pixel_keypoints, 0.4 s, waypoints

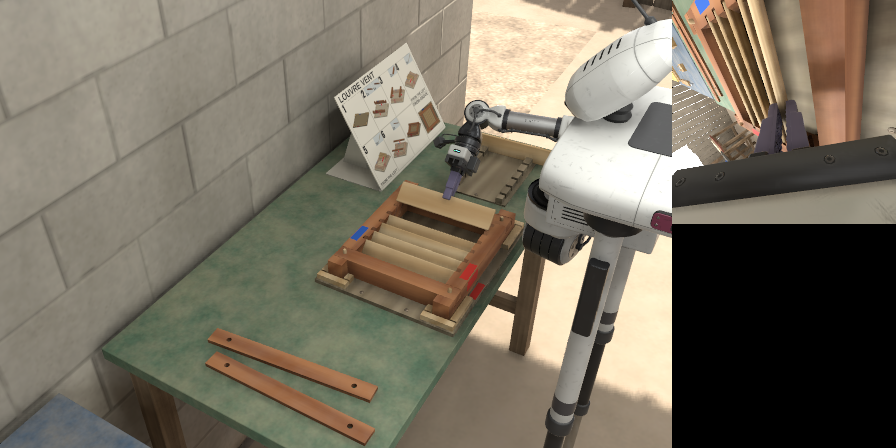R 290 -73 1842, -35 94 -4, 41 19 89, 7. Base. Camera 1171, -4 -80 -60

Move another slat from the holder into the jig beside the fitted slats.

R623403499607465501609468497 B500500500
